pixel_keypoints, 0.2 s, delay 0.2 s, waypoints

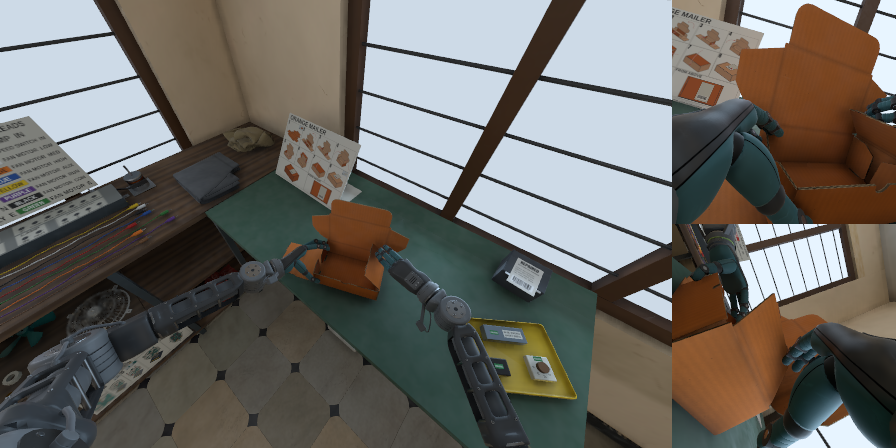R 172 123 720, -17 -27 95, -73 -61 -30, 82, tips 15 -2 124, 21 96 125, 4 95 125, -12 96 121. L -48 135 759, 84 39 39, -25 90 -37, 96, tips 15 10 122, 21 -103 124, 10 -114 121, -14 -112 120. Base. Camera 725, 0 -65 -76

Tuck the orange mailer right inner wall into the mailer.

R570584500561567498543543503t500500500i501501500m500500500r500500500 L453540504481581505489538500t501487504i500507503m495511505r501509502 B500500500
